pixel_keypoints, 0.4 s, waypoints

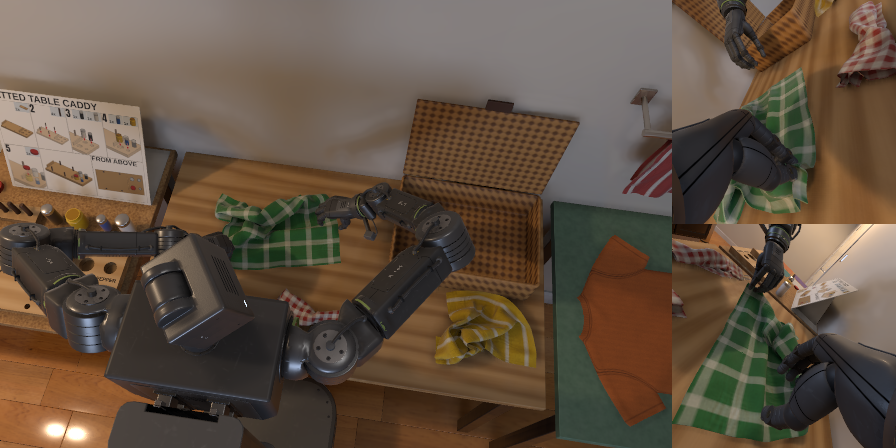R -11 1 1477, -18 41 90, -96 -28 -6, 39, tips 12 14 104, 18 65 105, 3 65 105, -10 66 102, -23 67 92. L -290 93 1470, 5 43 90, -90 42 -15, 0, tips 10 -32 105, 17 -40 105, 2 -41 106, -11 -38 102, -24 -40 92. Base. Camera 1420, 1 -45 -89

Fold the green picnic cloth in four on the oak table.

R503469500504503500485495500t500500500i500500500m500500500r500500500l500500500 L365524491375552493382549492t506472487i499514494m502508496r500500500l500499500
